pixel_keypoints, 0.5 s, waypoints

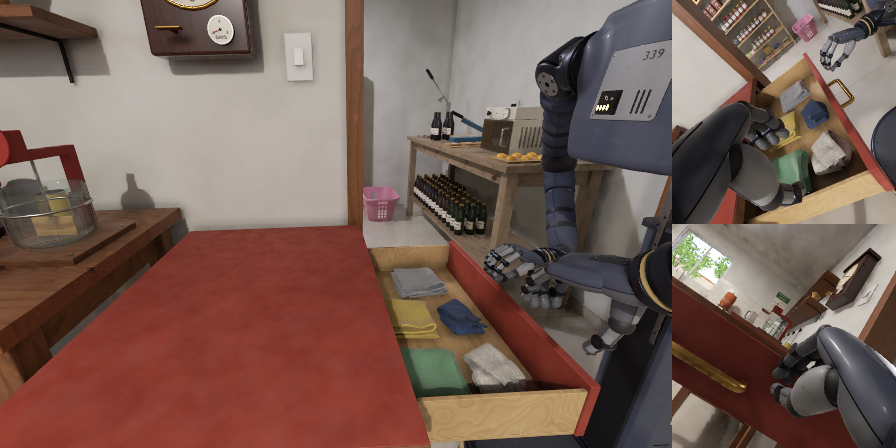R 421 136 807, -82 57 3, -54 -75 -40, 5, tips 15 38 123, 21 57 125, 4 58 125, -13 57 122, -27 59 109. L 310 127 404, -1 82 57, 11 57 -82, 56, tips 15 -11 124, 21 -82 125, 4 -82 125, -13 -82 121, -28 -85 109. Base. Camera 1161, -3 -94 -35

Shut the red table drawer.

R691547504654589502652583506t500499501i500499500m500499500r500500500l500500500 L781538500753679505714612496t500500500i500500500m500500500r500500500l500501500 B500500500
